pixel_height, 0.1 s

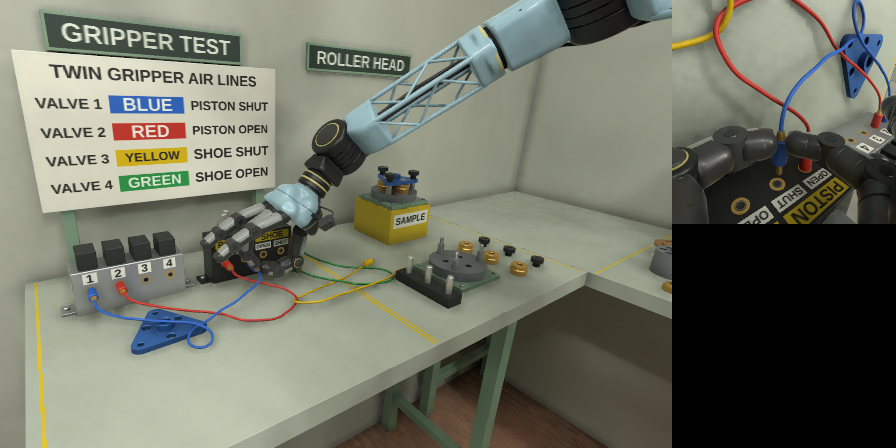R -131 326 679, -52 77 -37, -61 -64 -47, 5, tips 0 -18 159, 30 93 177, 0 11 161, -30 94 177. Camera 369, 2 33 95, 100 -5 0

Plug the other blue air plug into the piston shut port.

R255263046498500504495t500508495i500501499m500488493r500500500
